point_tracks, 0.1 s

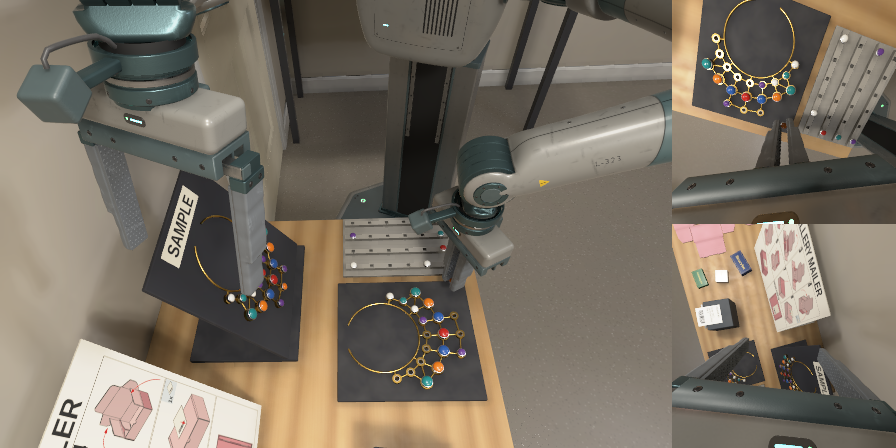R -142 30 423, -5 78 63, -92 -29 28, 128. L 202 93 745, 5 61 79, -43 -70 57, 11. Base. Camera 697, -5 -61 -79
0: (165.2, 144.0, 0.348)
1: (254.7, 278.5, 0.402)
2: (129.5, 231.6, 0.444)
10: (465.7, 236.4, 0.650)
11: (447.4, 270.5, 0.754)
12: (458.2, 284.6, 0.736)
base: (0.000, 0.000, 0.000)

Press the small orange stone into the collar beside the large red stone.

0: (165.1, 144.9, 0.348)
1: (254.6, 279.1, 0.403)
2: (129.5, 232.1, 0.444)
10: (474.5, 274.3, 0.613)
11: (456.2, 308.0, 0.713)
12: (463.6, 318.0, 0.702)
